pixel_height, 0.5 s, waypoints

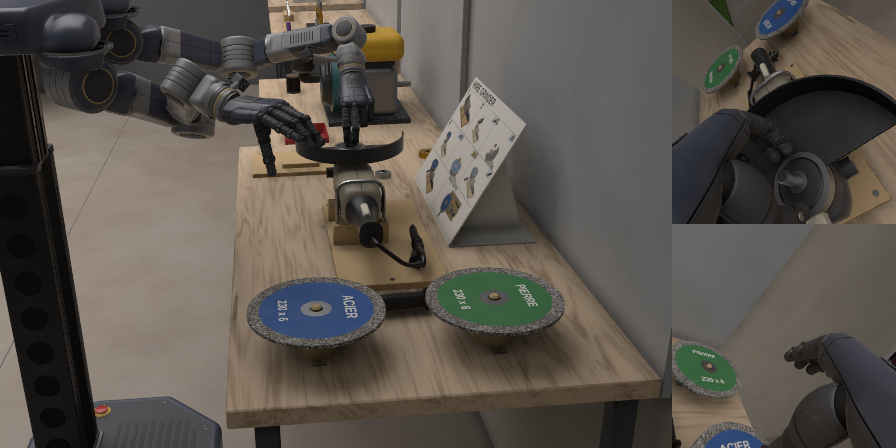R -80 439 1322, 49 82 -28, 72 -57 -40, 96, tips 15 -12 123, 21 106 124, 4 106 125, -13 107 122, -28 104 102. L 19 549 1787, 0 100 0, -9 0 100, 50, tips 15 -15 124, 24 -79 126, 6 -79 125, -10 -40 66, -21 -39 59. Base. Camera 738, -1 39 92, 100 2 0

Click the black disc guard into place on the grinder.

R293154299i500500500r500500500 L349139179t500500500i500500500m500500500r500500500l500500500 B500500500
